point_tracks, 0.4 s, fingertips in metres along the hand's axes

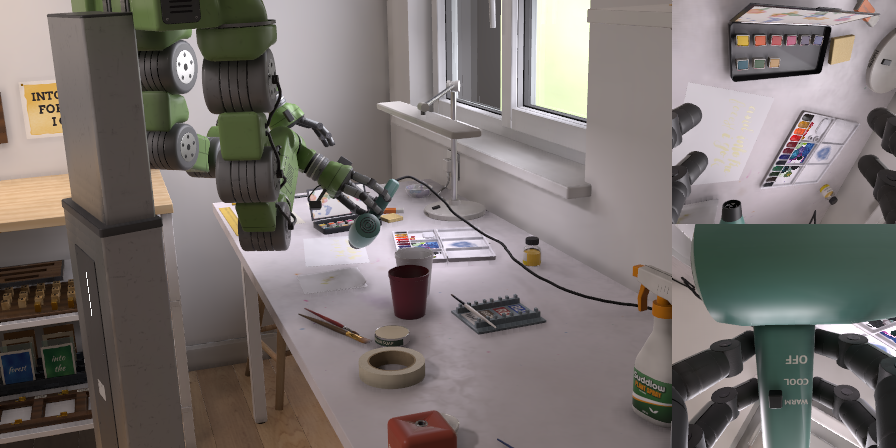R 97 -38 1933, 84 54 -1, -16 26 95, 29, tips 18 -22 146, 18 23 146, -18 23 146, -18 -22 146. L -69 -179 2252, 55 81 21, 76 -59 27, 109, tips 19 63 147, 18 -62 147, -18 -63 146, -18 63 147. Base. Camera 649, -5 -96 -27
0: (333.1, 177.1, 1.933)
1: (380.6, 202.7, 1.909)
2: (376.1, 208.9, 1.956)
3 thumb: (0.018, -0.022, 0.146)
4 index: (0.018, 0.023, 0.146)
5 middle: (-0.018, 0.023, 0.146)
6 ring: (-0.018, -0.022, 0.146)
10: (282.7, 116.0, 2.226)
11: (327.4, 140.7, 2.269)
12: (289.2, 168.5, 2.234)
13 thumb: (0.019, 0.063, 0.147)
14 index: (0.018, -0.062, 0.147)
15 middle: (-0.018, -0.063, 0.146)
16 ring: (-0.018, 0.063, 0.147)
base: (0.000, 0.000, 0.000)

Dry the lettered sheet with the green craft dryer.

0: (332.5, 175.0, 1.950)
1: (378.9, 201.3, 1.933)
2: (375.8, 205.6, 1.966)
3 thumb: (0.018, 0.009, 0.131)
4 index: (0.020, -0.024, 0.117)
5 middle: (-0.016, -0.024, 0.116)
6 ring: (-0.016, 0.023, 0.117)
10: (282.7, 116.0, 2.226)
11: (327.3, 140.6, 2.269)
12: (289.1, 168.5, 2.234)
13 thumb: (0.019, 0.063, 0.146)
14 index: (0.018, -0.063, 0.147)
